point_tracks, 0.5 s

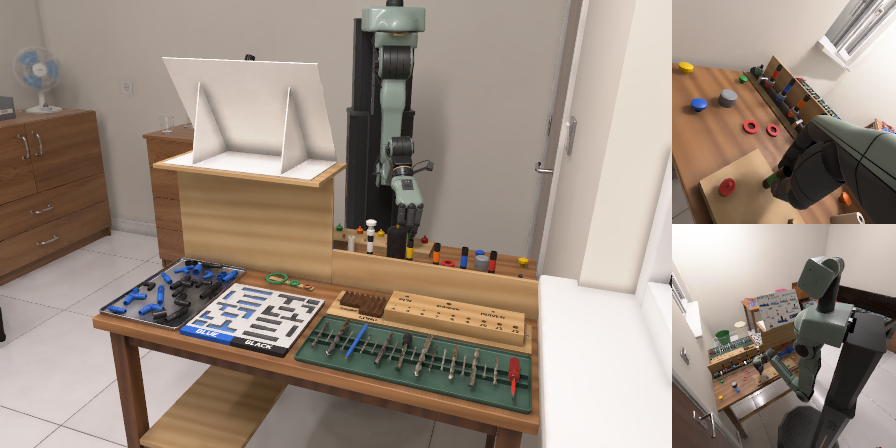R 230 19 1589, -2 94 35, 9 35 -93, 5, tips 20 39 149, 21 73 150, 8 53 89, -13 48 79. Base. Camera 642, 2 -94 -35
0: (412.5, 191.9, 1.547)
1: (408.8, 227.8, 1.601)
2: (410.6, 230.8, 1.578)
3: (0.020, 0.039, 0.149)
4: (0.021, 0.073, 0.150)
5: (0.008, 0.053, 0.089)
6: (-0.013, 0.048, 0.079)
base: (0.000, 0.000, 0.000)

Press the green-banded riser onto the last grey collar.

0: (412.7, 188.3, 1.542)
1: (409.2, 224.7, 1.594)
2: (410.6, 227.0, 1.575)
3: (0.021, 0.052, 0.145)
4: (0.023, 0.061, 0.146)
5: (0.008, 0.053, 0.086)
6: (-0.013, 0.048, 0.075)
